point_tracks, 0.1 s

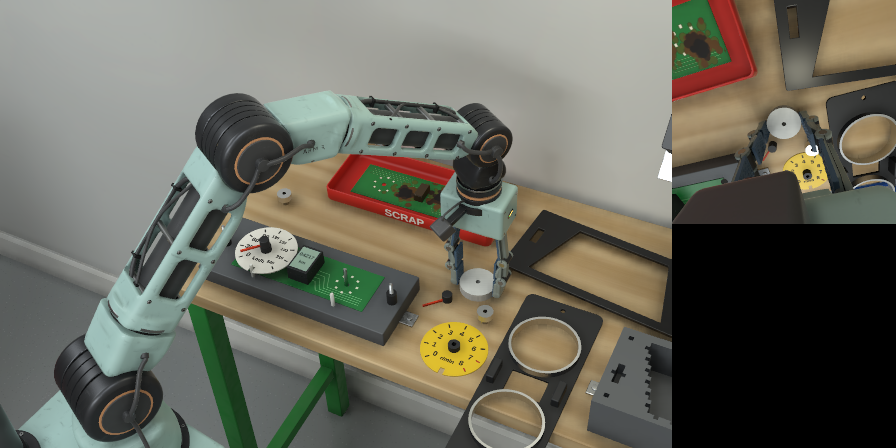R 217 80 1549, 9 71 70, 87 28 -40, 54. Base. Camera 1163, -9 -70 -70
0: (477.7, 219.6, 1.465)
1: (454.5, 268.2, 1.564)
2: (499.8, 282.9, 1.534)
base: (0.000, 0.000, 0.000)

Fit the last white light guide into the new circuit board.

0: (476.5, 217.1, 1.462)
1: (456.1, 266.8, 1.559)
2: (496.1, 279.8, 1.533)
